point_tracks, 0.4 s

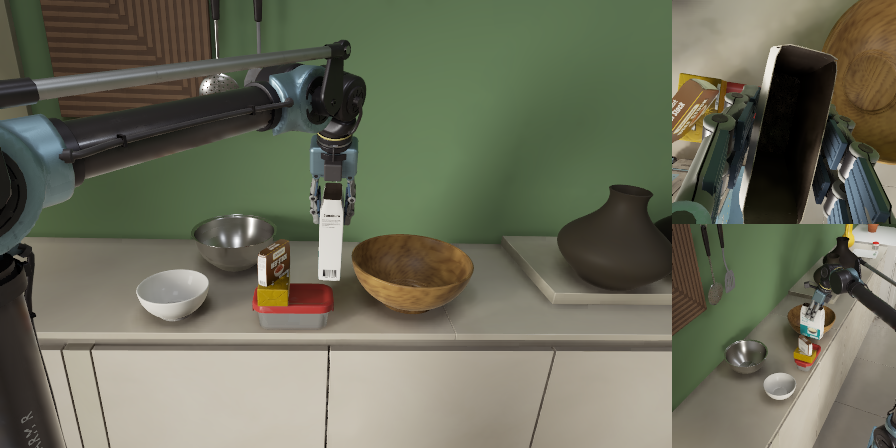R -7 -29 941, -3 74 67, 100 5 -1, 47. Camera 591, 4 -92 -38
0: (332.9, 158.9, 0.860)
1: (314.9, 207.8, 0.941)
2: (348.2, 209.3, 0.940)

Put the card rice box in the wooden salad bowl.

0: (377.0, 148.0, 0.891)
1: (363.0, 193.6, 0.983)
2: (393.1, 197.2, 0.967)
